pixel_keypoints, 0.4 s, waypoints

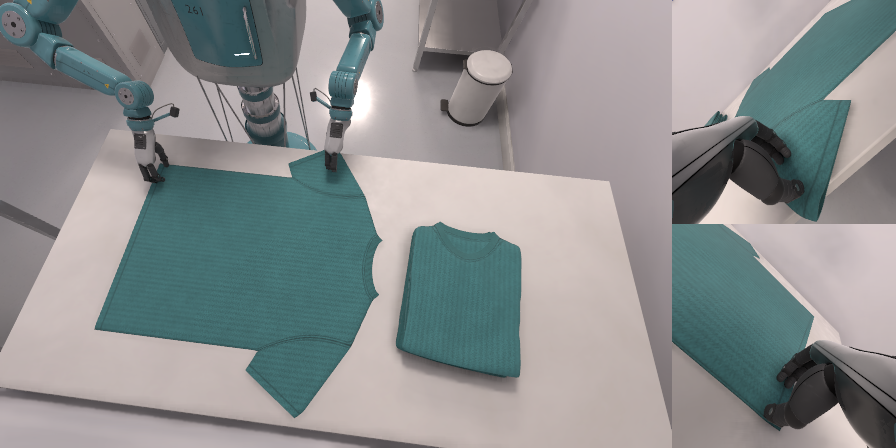R -525 -161 982, -1 42 91, -12 90 -41, 36, tips 15 22 125, 21 72 126, 4 72 125. L -11 -199 1004, -1 42 91, 13 -90 42, 35, tips 15 -22 125, 21 -72 125, 4 -72 125. Base. Camera 860, 1 -40 -92

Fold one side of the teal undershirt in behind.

R306384500329412498324431503t500506500i500493500m500495500 L496366500497396498494414502t500494500i500504500m500505500
